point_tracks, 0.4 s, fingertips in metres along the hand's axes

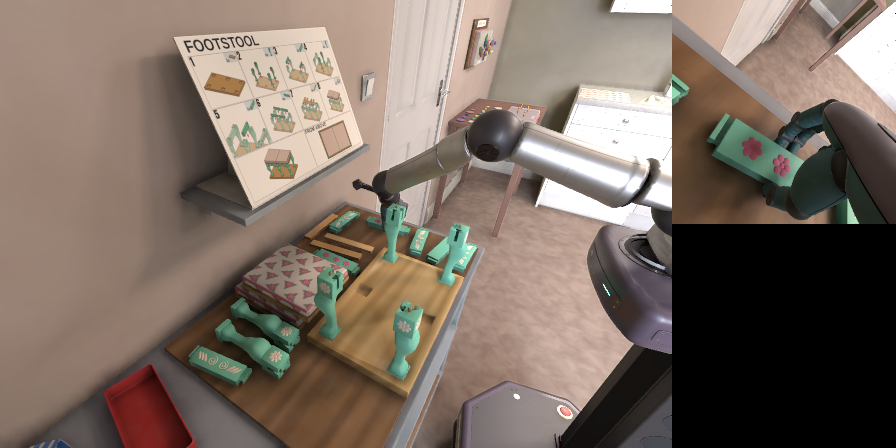R 180 1 1153, -1 84 55, 48 -47 73, 33, tips 15 21 124, 24 69 125, 6 70 125, -10 40 59, -21 39 54. Base. Camera 659, 1 -84 -55
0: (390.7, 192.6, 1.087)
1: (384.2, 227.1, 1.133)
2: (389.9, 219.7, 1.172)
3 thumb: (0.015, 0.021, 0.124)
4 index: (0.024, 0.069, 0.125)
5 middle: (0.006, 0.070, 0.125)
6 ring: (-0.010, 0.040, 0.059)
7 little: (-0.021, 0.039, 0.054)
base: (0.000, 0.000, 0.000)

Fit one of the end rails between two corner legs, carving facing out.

0: (391.2, 189.0, 1.080)
1: (385.3, 222.8, 1.131)
2: (389.3, 217.6, 1.159)
3 thumb: (0.016, 0.038, 0.120)
4 index: (0.022, 0.059, 0.123)
5 middle: (0.006, 0.062, 0.122)
6 ring: (-0.010, 0.041, 0.057)
7 little: (-0.021, 0.040, 0.052)
